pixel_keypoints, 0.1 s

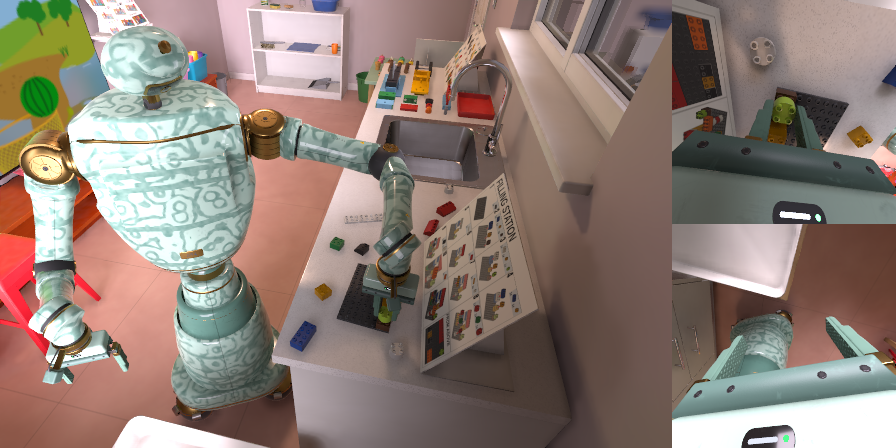R -569 351 909, -1 77 64, -96 16 -21, 110. L 114 200 867, -2 77 64, -95 -21 23, 30. Base. Camera 1196, 1 -77 -64

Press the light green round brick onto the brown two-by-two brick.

R241675500 L554576501540626499557633502 B500500500
